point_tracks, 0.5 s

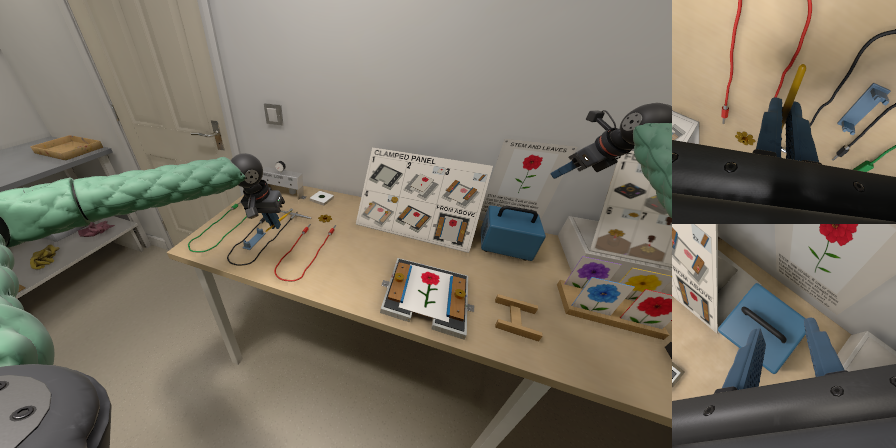R 648 -152 813, -14 30 94, 89 -38 26, 40. L -191 1 891, 22 67 71, -95 -1 31, 6. Base. Head 25 35. Camera 660, 0 -81 -58
0: (605.2, 146.5, 0.700)
1: (554.4, 173.5, 0.805)
2: (568.8, 166.4, 0.821)
10: (258.5, 194.7, 0.806)
11: (270.4, 223.2, 0.895)
12: (277.8, 223.3, 0.887)
base: (0.000, 0.000, 0.000)
head: (0.437, 0.612)

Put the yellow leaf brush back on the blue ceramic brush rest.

0: (605.1, 146.4, 0.700)
1: (554.3, 173.4, 0.805)
2: (568.7, 166.4, 0.821)
10: (233.3, 206.6, 0.880)
11: (247.0, 225.5, 0.984)
12: (251.9, 226.7, 0.979)
